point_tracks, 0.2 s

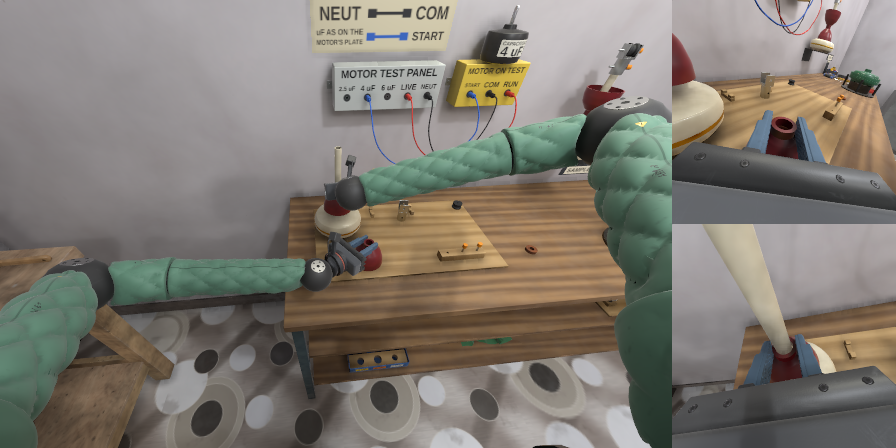R 8 -119 849, -16 -20 97, 98 -11 14, 31. L 103 58 796, 75 -37 54, 65 51 -56, 32. Base. Head -6 42. Camera 665, 0 -74 -67
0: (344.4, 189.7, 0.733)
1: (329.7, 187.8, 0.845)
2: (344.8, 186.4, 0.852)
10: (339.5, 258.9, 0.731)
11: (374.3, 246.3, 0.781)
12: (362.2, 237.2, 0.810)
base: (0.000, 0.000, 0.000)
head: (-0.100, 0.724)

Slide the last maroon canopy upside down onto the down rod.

0: (344.1, 194.3, 0.744)
1: (334.2, 191.4, 0.859)
2: (340.0, 190.8, 0.861)
10: (339.5, 258.9, 0.731)
11: (370.6, 243.7, 0.790)
12: (365.6, 239.9, 0.802)
base: (0.000, 0.000, 0.001)
head: (-0.101, 0.724)
